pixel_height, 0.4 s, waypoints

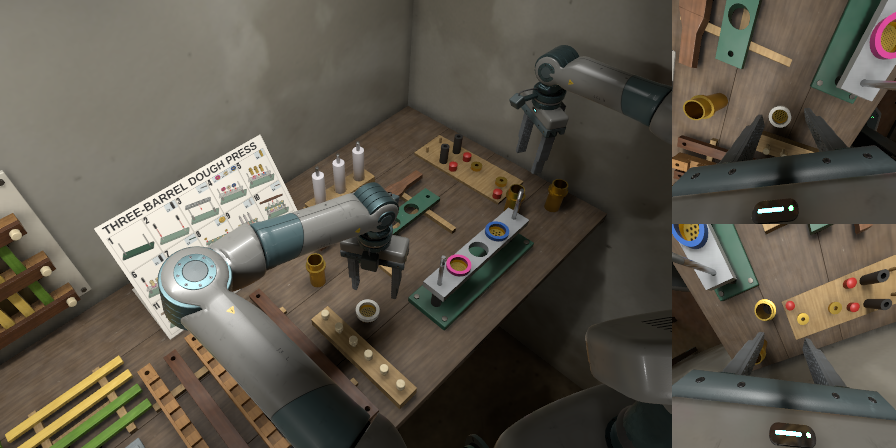R 436 859 962, 0 100 0, -21 0 98, 73. L 30 907 619, 1 100 2, 95 0 -31, 76. Base. Camera 997, -5 75 66, 100 6 0

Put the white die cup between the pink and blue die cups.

R528157138500500500500 L367304040498499501500 B500500500
